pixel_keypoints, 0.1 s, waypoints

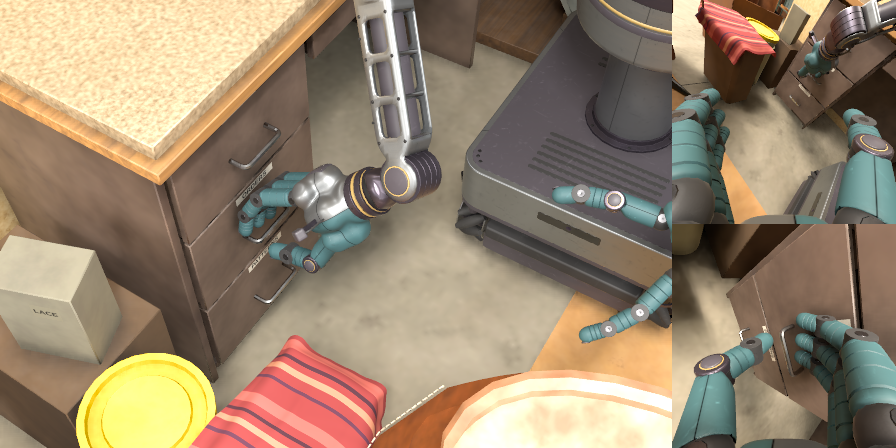R -121 18 1635, -69 27 67, -49 -86 -15, 37, tips 0 -34 232, 37 32 235, 0 32 235, -37 32 235. L 410 66 1465, -94 19 27, -16 -98 14, 202, tips 0 120 232, 37 -117 234, 0 -117 234, -37 -117 234. Camera 1696, -3 -61 -79

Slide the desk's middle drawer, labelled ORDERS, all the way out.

R472486511435529509424500511t500505501i500494500m500494500r500494500 L817538500730461500756656500
